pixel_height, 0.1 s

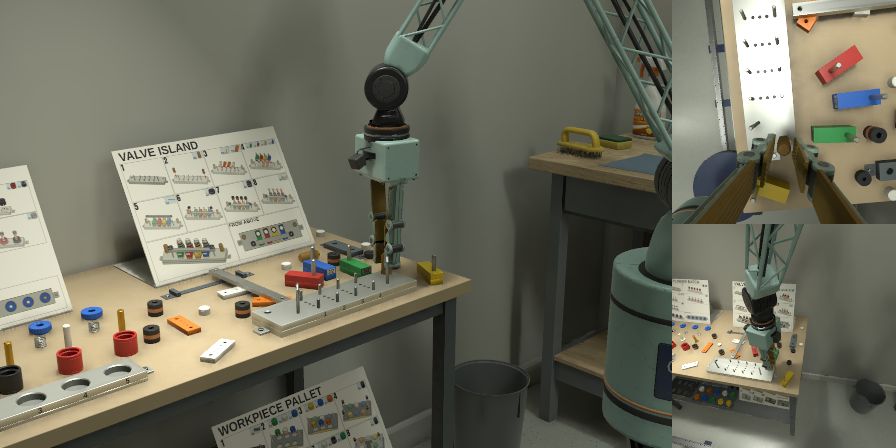R 93 554 1654, 0 100 0, -46 0 89, 31. Base. Camera 621, -1 28 96, 100 2 0

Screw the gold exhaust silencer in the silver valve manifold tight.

R386253067500458500500 B500500500
